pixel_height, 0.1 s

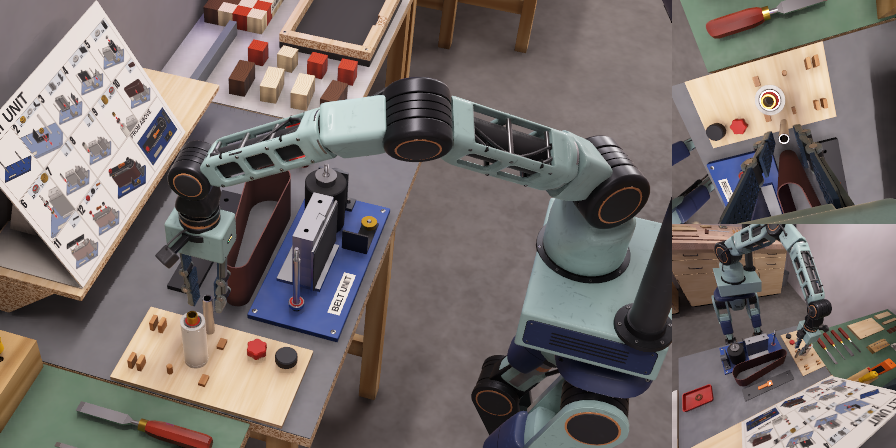R -170 1310 1135, 0 100 1, -95 0 30, 35. Base. Camera 1400, 2 71 71, 100 -3 0

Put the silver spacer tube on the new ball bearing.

R207300077500500501500 B500500500
